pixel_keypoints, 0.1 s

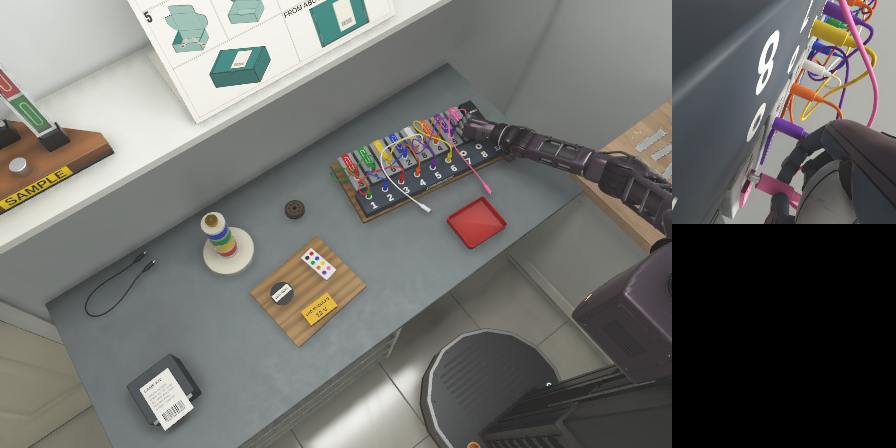R 377 -307 1445, -20 -66 72, -98 16 -13, 1, tips 14 29 90, 17 47 92, 5 38 53, -9 36 46, -19 36 42. Base. Camera 1261, -2 -42 -91

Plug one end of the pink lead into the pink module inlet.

R643377502628344501624345502t502512494i500488492m500500499r499500500l500500500 B500500500
